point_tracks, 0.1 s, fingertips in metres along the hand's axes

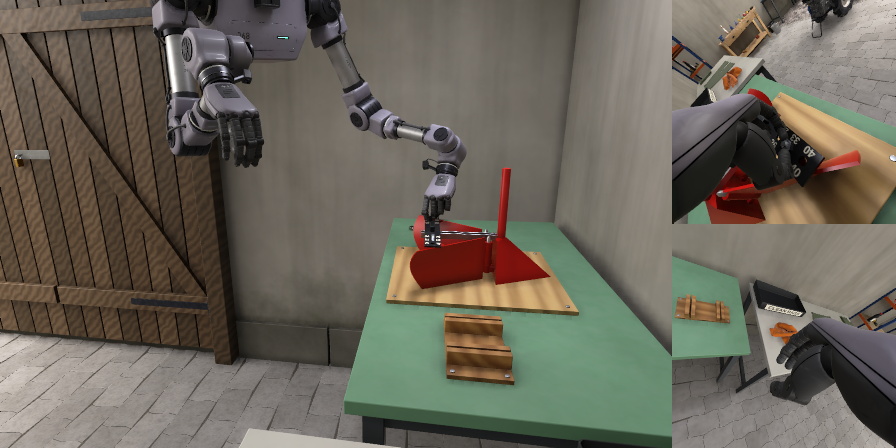R -169 -123 840, 2 96 29, 62 21 -75, 27, tips 15 26 125, 22 68 126, 5 68 125, -13 68 121, -33 69 109. L 292 -11 1349, 4 95 29, 53 -27 80, 4, tips 15 -33 108, 22 -59 110, 5 -45 62, -12 -43 56, -28 -40 51. Base. Camera 516, -3 -96 -29
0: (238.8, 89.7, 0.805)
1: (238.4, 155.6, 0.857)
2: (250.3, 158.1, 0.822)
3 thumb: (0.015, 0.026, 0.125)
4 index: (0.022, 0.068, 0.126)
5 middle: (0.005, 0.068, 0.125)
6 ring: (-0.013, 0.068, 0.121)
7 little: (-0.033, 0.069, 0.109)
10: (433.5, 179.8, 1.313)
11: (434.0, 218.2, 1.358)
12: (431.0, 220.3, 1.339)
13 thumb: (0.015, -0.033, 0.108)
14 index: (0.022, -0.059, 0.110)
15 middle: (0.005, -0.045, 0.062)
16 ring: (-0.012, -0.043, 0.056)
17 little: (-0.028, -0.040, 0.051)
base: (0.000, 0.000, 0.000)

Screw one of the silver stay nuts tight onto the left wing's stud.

0: (238.6, 89.7, 0.805)
1: (238.3, 155.6, 0.858)
2: (250.2, 158.2, 0.822)
4 index: (0.023, 0.068, 0.126)
6 ring: (-0.013, 0.069, 0.122)
7 little: (-0.033, 0.068, 0.109)
10: (433.1, 179.9, 1.313)
11: (434.2, 218.7, 1.353)
12: (429.3, 219.9, 1.343)
13 thumb: (0.017, -0.041, 0.105)
14 index: (0.021, -0.049, 0.104)
17 little: (-0.027, -0.040, 0.051)
